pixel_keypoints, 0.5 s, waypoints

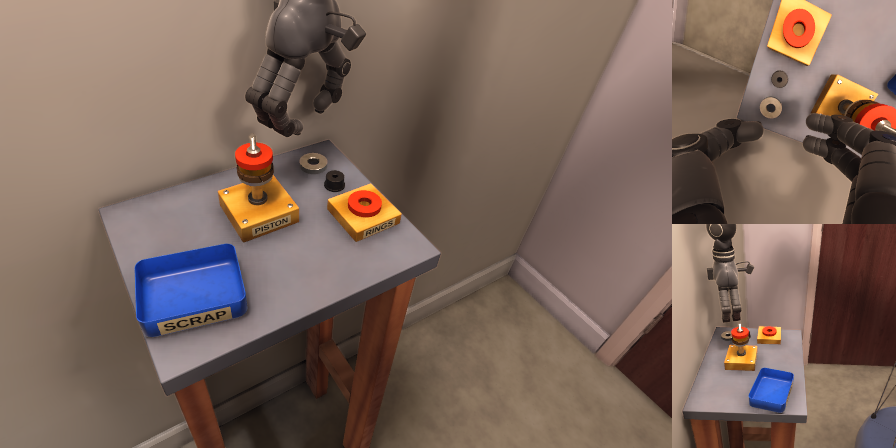R -46 -156 683, -6 71 70, -63 52 -57, 49, tips 0 -36 159, 15 35 160, -15 35 161. Camera 476, 5 -71 -70

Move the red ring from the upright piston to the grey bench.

R424186335448314364409349349t500499500i500500500m500500500
